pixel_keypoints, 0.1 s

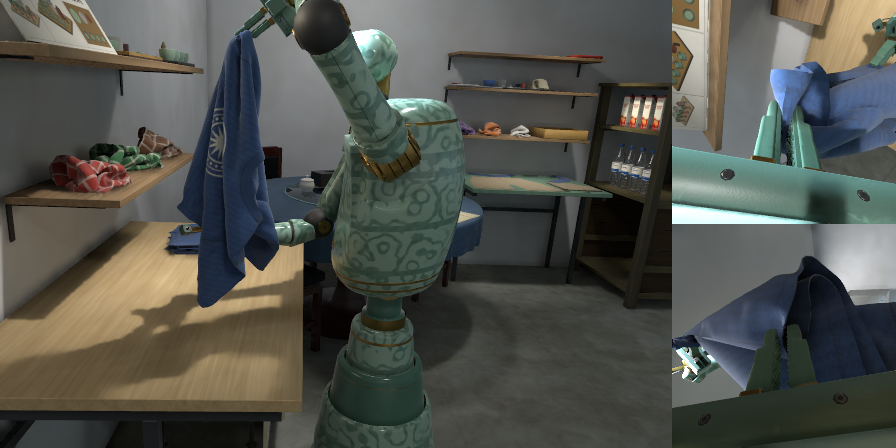R -302 -50 1214, 6 -39 -92, -2 92 -39, 8. L -198 -400 1089, -80 59 13, 60 76 24, 7. Base. Camera 1397, 5 -96 -26

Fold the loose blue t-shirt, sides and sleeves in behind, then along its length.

R381497500374462499372473501 L451165500410225499404214501 B500500500
